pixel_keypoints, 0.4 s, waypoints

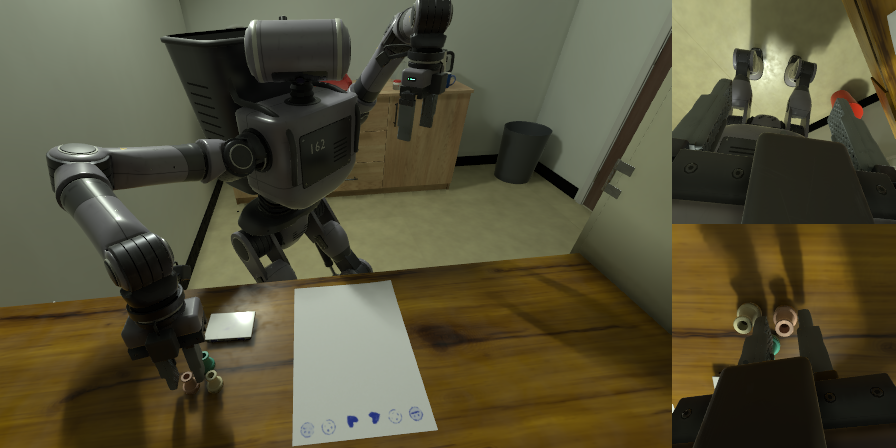R -234 234 502, 7 89 44, -95 19 -23, 27. L 176 -213 710, 1 81 58, -62 47 -63, 94. Camera 517, -1 -81 -58

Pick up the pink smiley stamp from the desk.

R326629495356716488342722500 L586269498
